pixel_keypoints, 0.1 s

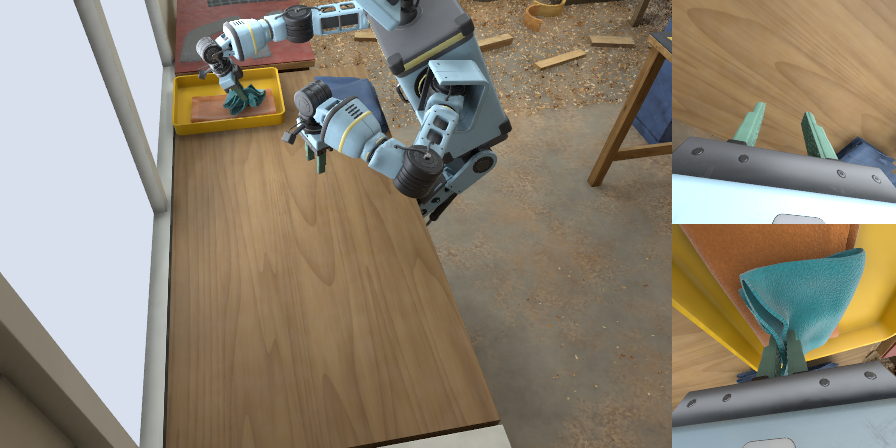R -322 -449 1886, 40 51 76, -13 -79 60, 9. L -55 -167 1457, 0 66 76, -50 -66 57, 50. Base. Camera 1198, 0 -66 -75

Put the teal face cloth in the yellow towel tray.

R390271500408311502408306499 L478354500 B500500500
